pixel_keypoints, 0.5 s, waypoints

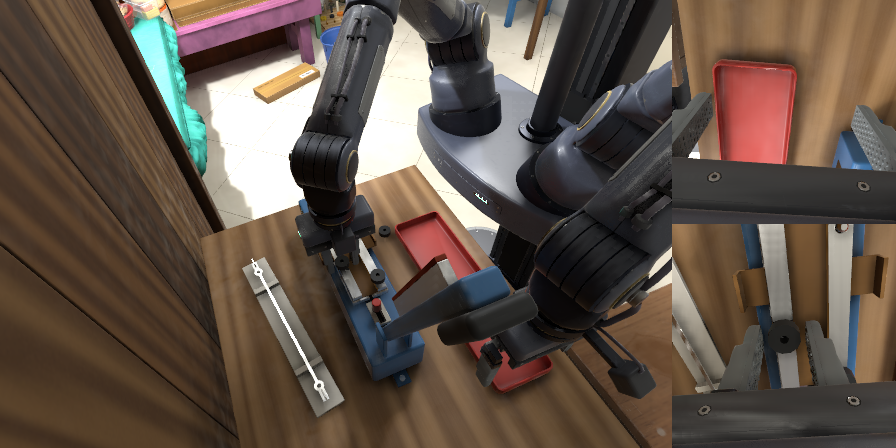R 10 63 685, 11 64 76, 94 -32 14, 33. L 248 176 529, 10 64 76, -93 33 -16, 110. Base. Camera 666, -10 -64 -76

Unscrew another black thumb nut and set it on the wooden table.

R497485500501564492507542508 L713635500 B500500500
